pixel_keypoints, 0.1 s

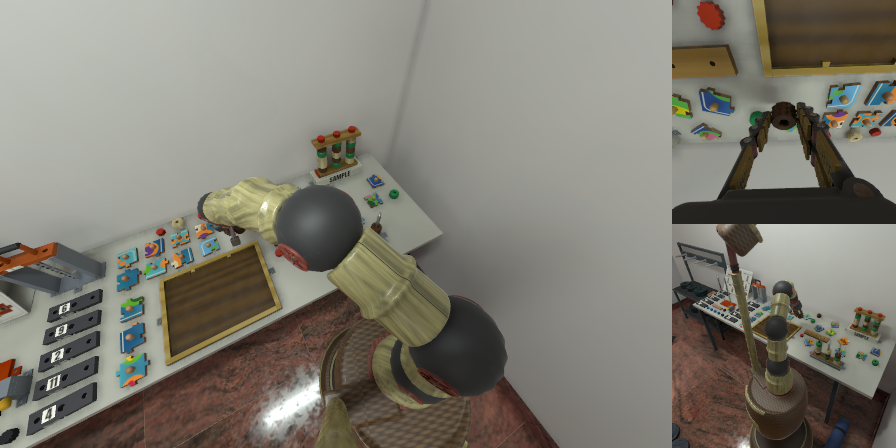R -369 11 846, -21 19 96, -88 39 -27, 41. Base. Head -9 56. Camera 828, 0 -56 -83

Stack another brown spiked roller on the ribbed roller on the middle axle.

R407489474421495476407504480 B500500500
